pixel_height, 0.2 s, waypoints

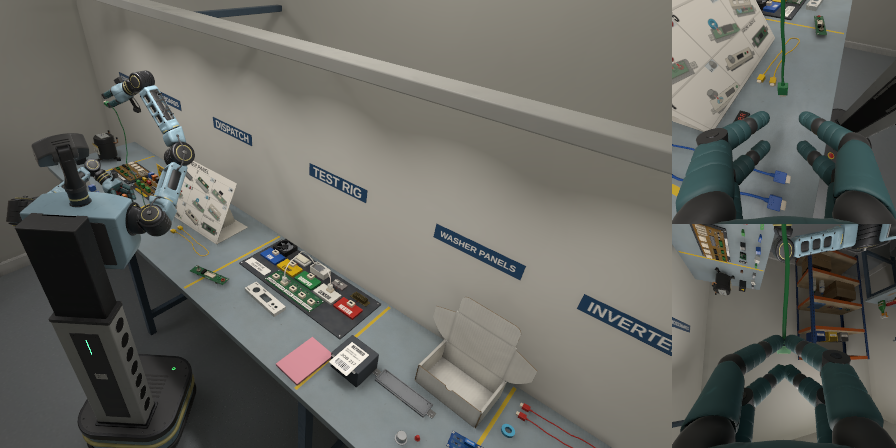R -880 599 1677, -81 50 33, -38 -1 -93, 0, tips 19 -8 132, 19 8 132, -19 5 131, -19 -4 131. L -922 1088 1694, 73 61 -30, -38 0 -93, 29, tips 19 23 131, 19 -23 131, -19 -23 131, -19 23 131. Base. Camera 1219, 3 57 82, 100 -5 0

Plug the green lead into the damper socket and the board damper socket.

R109100620t500527483i500461471m500466474r500535473 L127201132500500500499t500499500i500500500m500500500r500500500 B500500500
